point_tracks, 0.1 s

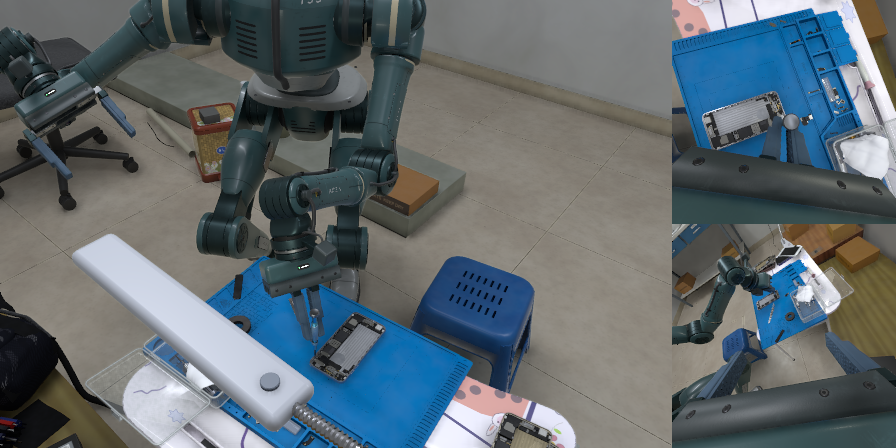R -386 -121 861, 66 75 4, -67 62 -41, 110. L -36 162 820, 19 96 19, -92 24 -32, 9. Camera 1196, 2 -79 -61
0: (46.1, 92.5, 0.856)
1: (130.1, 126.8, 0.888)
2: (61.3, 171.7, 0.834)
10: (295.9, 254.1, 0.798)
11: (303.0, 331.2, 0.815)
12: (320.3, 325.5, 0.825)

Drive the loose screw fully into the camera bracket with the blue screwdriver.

0: (46.1, 92.5, 0.856)
1: (130.1, 126.8, 0.887)
2: (61.3, 171.7, 0.834)
10: (304.9, 252.6, 0.802)
11: (306.1, 329.4, 0.819)
12: (318.9, 327.5, 0.822)
